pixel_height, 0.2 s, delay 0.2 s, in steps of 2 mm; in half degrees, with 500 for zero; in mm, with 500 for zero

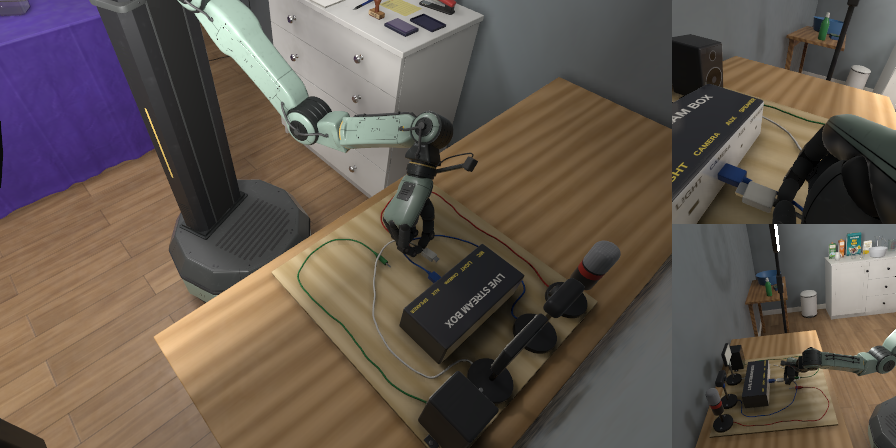R 192 759 558, 28 91 -32, -75 0 -66, 0, tips 22 45 129, 25 63 131, 8 54 77, -13 50 69. Camera 1577, 1 77 64, 100 -1 0

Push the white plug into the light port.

R433254402502499501500t501509495i502490494m500500499r500502498
